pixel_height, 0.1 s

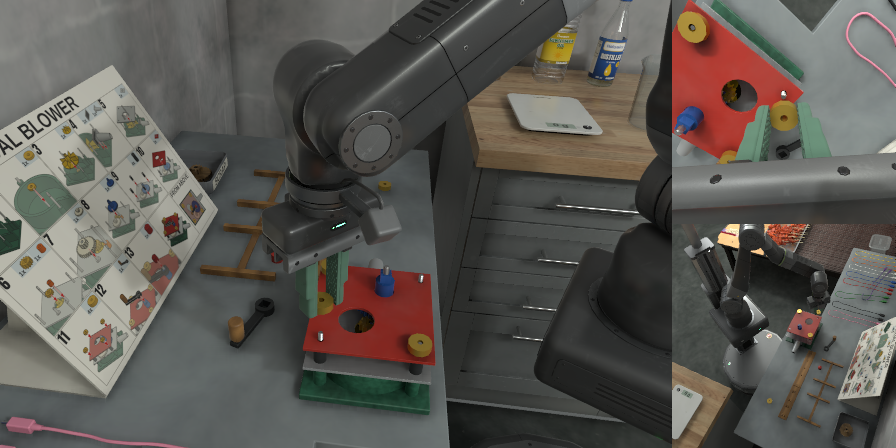R -3 366 406, 0 100 0, -79 0 -61, 24. Base. Camera 514, 2 55 83, 100 -3 0

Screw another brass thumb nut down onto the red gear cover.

R321299144500500500476 B500500500
